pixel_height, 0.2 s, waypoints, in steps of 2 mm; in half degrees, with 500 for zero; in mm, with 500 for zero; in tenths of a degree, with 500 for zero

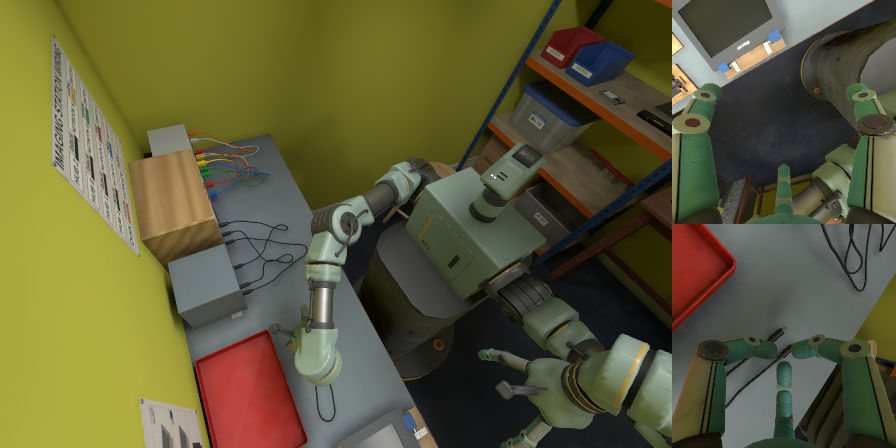R -8 851 242, -13 84 53, 73 -27 62, 18, tips 0 -17 132, 15 9 132, -15 9 133. L 374 589 50, 0 100 0, -49 0 87, 142, tips 0 82 147, 71 -41 147, -71 -41 147. Base. Camera 1714, 7 82 56, 100 -9 0

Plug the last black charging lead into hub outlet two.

R304325418500500500501t500499501i500500500m500500500 L517398563 B500500500
